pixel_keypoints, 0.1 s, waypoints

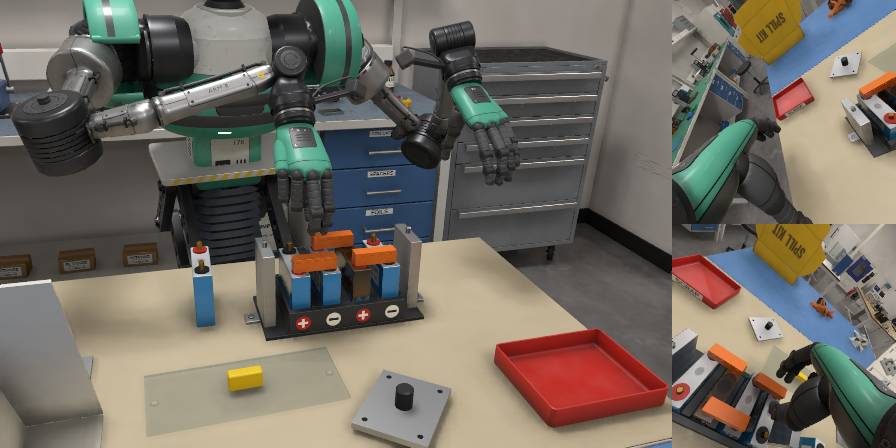R -32 -6 884, -2 92 39, 27 38 -89, 33, tips 15 23 124, 24 70 125, 7 71 125, -10 41 66, -21 40 59. L 221 -94 1022, -2 92 40, -40 -37 84, 96, tips 15 21 118, 21 -115 119, 4 -116 120, -13 -116 116, -28 -112 96. Base. Camera 510, 2 -92 -40

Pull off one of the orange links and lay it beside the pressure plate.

R497387575492490566499508574t500503500i500498500m500497500r500500499l500500499 L638308500t500500500i500500500m500500500r500499500l500499500 B500500500
